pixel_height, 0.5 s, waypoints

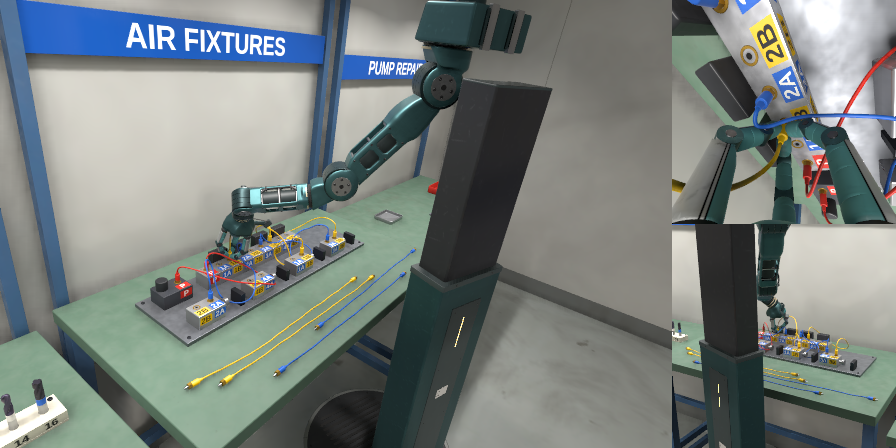R -254 652 1136, -25 96 9, -2 9 -100, 6, tips 0 -12 150, 9 5 150, -9 5 151. Base. Camera 730, 5 41 91, 99 -12 0

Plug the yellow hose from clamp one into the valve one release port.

R229253075499500499527t500528480i465480468m535480467 B500500500
